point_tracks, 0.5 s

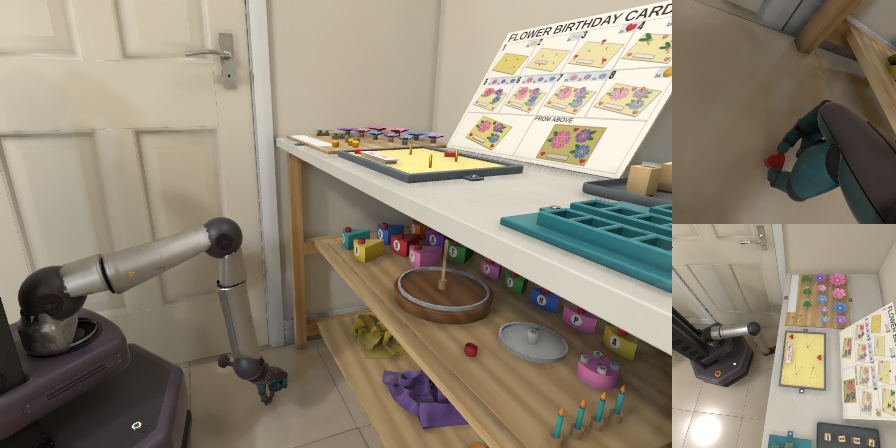R -204 529 1177, 1 95 31, 33 -30 89, 10, tips 15 29 124, 15 63 126, 6 44 71, -10 41 63, -21 40 57. Base. Camera 901, 0 -95 -31
0: (266.0, 362.7, 1.139)
1: (266.2, 398.9, 1.164)
2: (270.9, 392.0, 1.190)
3: (0.015, 0.029, 0.124)
4: (0.015, 0.063, 0.126)
5: (0.006, 0.044, 0.071)
6: (-0.010, 0.041, 0.063)
7: (-0.021, 0.040, 0.057)
base: (0.000, 0.000, 0.000)

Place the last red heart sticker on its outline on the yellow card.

0: (266.0, 358.7, 1.132)
1: (266.8, 394.1, 1.160)
2: (270.1, 389.6, 1.178)
3: (0.015, 0.033, 0.123)
4: (0.015, 0.059, 0.125)
